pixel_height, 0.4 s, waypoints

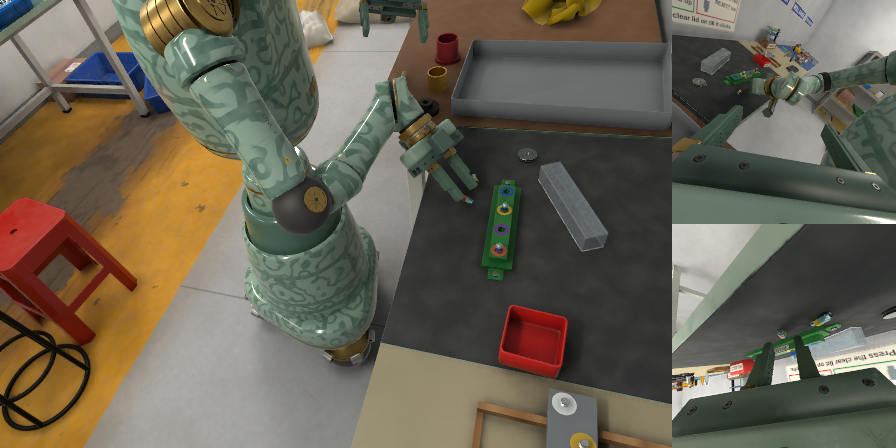R 120 653 634, 52 64 -56, 74 -1 68, 28. L 33 483 933, -3 28 -96, -95 -31 -6, 110. Base. Camera 682, -14 74 66, 98 18 0

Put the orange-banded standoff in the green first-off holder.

R463194012500500500500 L394031200 B500500500
